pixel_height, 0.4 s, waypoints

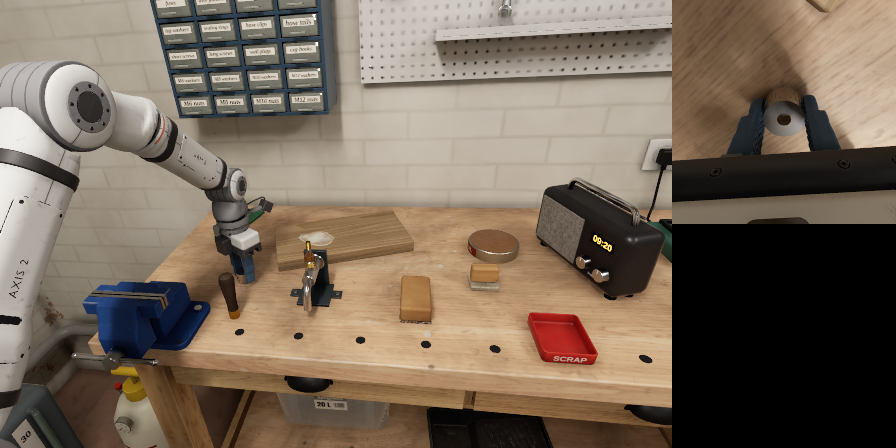R -247 527 750, 0 100 0, 75 0 -66, 33. Camera 550, -3 48 88, 100 6 0

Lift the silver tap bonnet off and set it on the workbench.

R244274018500500500489
